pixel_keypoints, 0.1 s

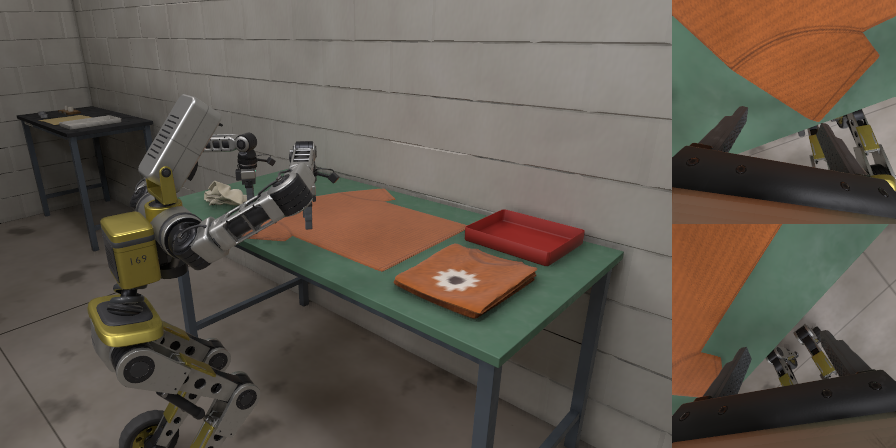R -86 -14 1571, 2 93 36, 13 36 -92, 90. L -306 -88 1868, 2 93 37, 13 36 -92, 90. Base. Camera 1506, -2 -93 -36

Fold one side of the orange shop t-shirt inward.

R482442501484489499483508504 L412419496412475499417461494 B500500500
